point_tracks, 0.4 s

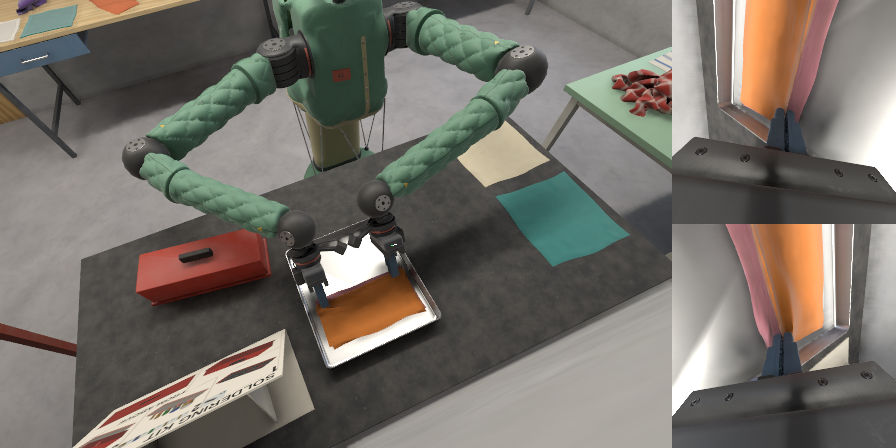R -31 195 796, 28 88 39, 27 32 -91, 2. L 150 123 825, 27 88 39, -27 -32 91, 2. Base. Camera 805, -8 -53 -84
0: (307.8, 260.8, 0.749)
1: (321.6, 297.9, 0.806)
2: (323.6, 302.7, 0.786)
10: (382.4, 230.3, 0.778)
11: (390.5, 268.3, 0.835)
12: (394.2, 272.2, 0.815)
base: (0.000, 0.000, 0.000)

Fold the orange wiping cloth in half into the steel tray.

0: (307.6, 260.9, 0.749)
1: (320.7, 296.4, 0.813)
2: (324.1, 304.5, 0.779)
10: (382.2, 230.4, 0.778)
11: (389.2, 267.0, 0.842)
12: (395.3, 273.6, 0.808)
